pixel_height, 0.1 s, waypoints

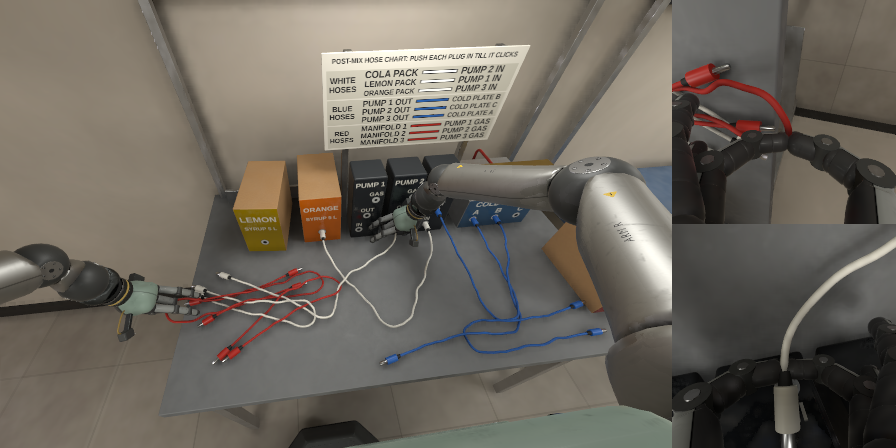R 195 702 584, -22 95 23, -97 -19 -14, 0, tips 0 -9 127, 23 77 145, 0 8 128, -23 77 145. L -445 690 315, 17 97 20, -97 20 -12, 0, tips 0 11 131, 23 -78 145, 0 -3 133, -23 -78 145. Base. Camera 741, 0 74 67, 100 0 0

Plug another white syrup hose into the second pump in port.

R393234038500502500500t500517488i500500500m500471477r500500501 L166308051500498501500t500477480i500500500m500532467r500499500 B500499500
